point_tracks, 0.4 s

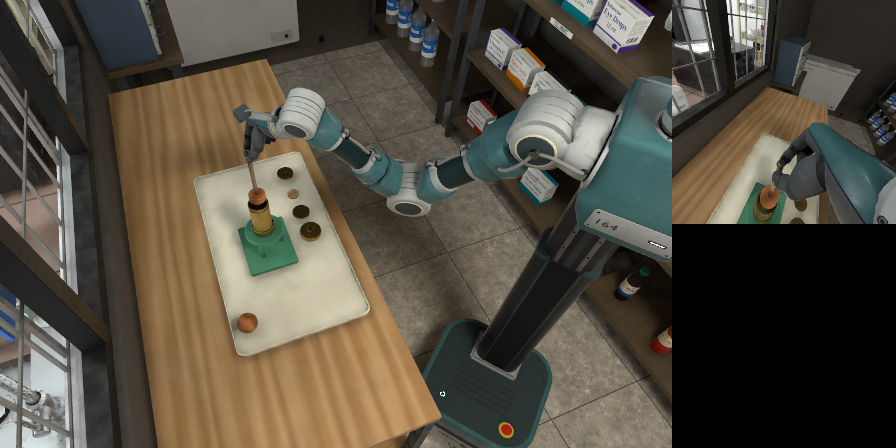R -189 -152 1017, -40 64 66, -36 -77 53, 0, tips 16 35 124, 16 54 126, 6 45 63, -10 43 56, -22 42 51. Base. Camera 1861, -1 -59 -81
0: (264.4, 108.6, 0.939)
1: (249.1, 156.0, 1.012)
2: (246.7, 149.7, 1.023)
3: (0.016, 0.035, 0.124)
4: (0.016, 0.054, 0.126)
5: (0.006, 0.045, 0.063)
6: (-0.010, 0.043, 0.056)
7: (-0.022, 0.042, 0.051)
base: (0.000, 0.000, 0.000)

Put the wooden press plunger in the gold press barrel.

0: (265.4, 113.7, 0.944)
1: (250.2, 160.6, 1.017)
2: (247.7, 154.1, 1.028)
3: (0.017, 0.048, 0.119)
4: (0.018, 0.041, 0.120)
6: (-0.011, 0.043, 0.056)
